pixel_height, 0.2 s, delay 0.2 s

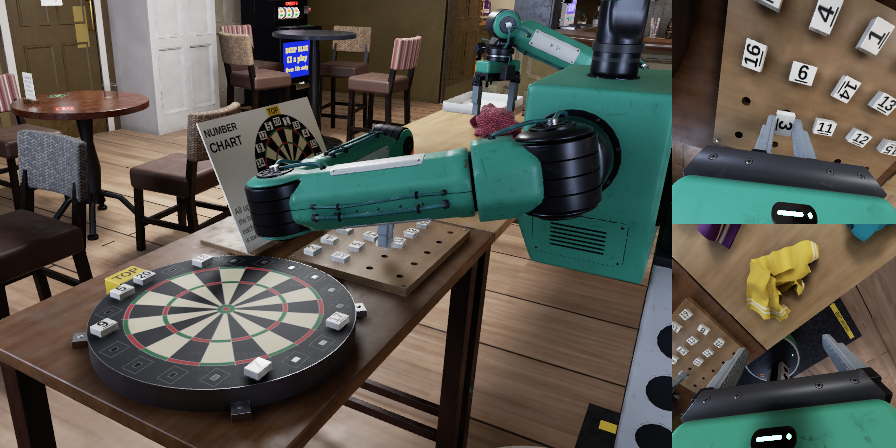R 415 289 1577, 0 100 -1, 86 0 50, 110. L 115 501 1199, 0 100 0, 38 0 92, 25. Base. Camera 545, 1 37 93, 100 -2 0

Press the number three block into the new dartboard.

R493107257 L377233079500467500475 B500500500
